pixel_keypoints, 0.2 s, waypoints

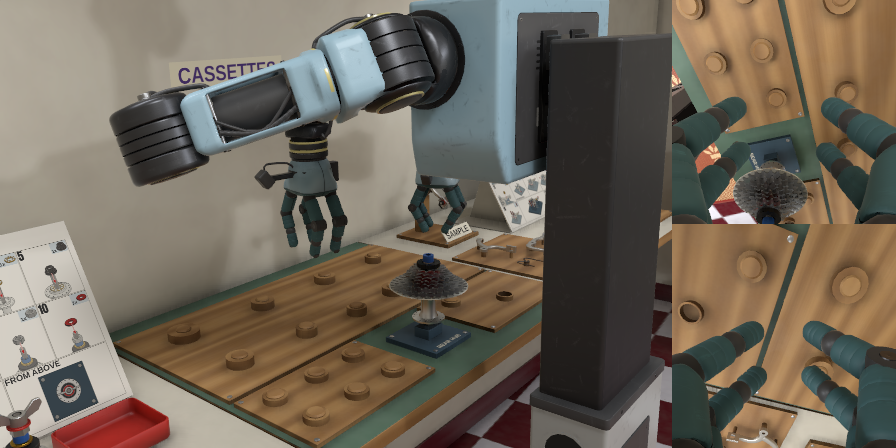R 206 0 1400, 3 96 26, -92 -7 38, 25, tips 19 -21 131, 19 21 131, -19 21 131, -19 -21 131. L -36 27 1094, 4 96 27, -54 -20 82, 50, tips 19 33 131, 19 -33 131, -19 -33 131, -19 33 131. Base. Camera 530, -4 -96 -27

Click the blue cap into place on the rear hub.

R600412500612500499588497501t500499500i500500500m500501500r500499500 L435417468429523471451540465t500500500i500500501m500500500r500500500 B500500500
